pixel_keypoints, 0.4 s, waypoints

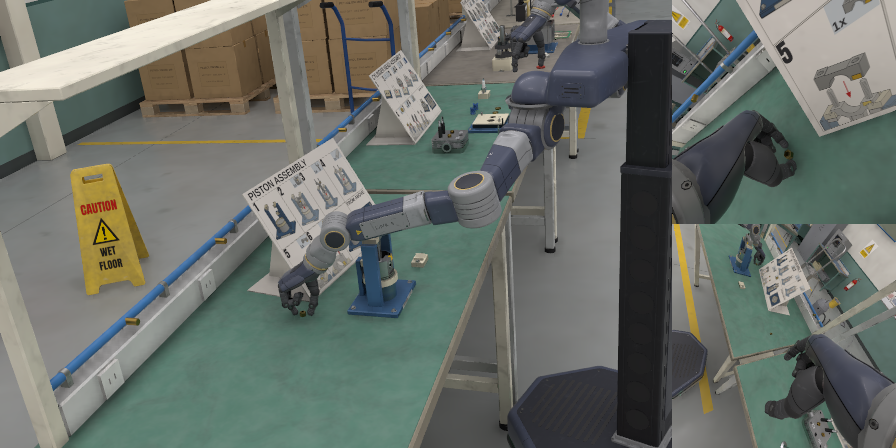R 558 -463 2228, 12 91 39, -92 26 -30, 49, tips 15 3 125, 15 90 125, 6 44 74, -10 40 66, -22 39 60. L -77 197 1761, 12 91 39, 95 1 -31, 12, tips 15 -28 124, 15 -65 126, 6 -43 74, -10 -40 66, -21 -39 60. Base. Camera 874, -13 -91 -39

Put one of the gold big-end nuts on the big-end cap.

R688199500700258501679265499t500500500i500500500m500500500r500499499l501500499 L458558500470627501461627499t500494501i501509500m500500500r500500500l500500500 B500500500
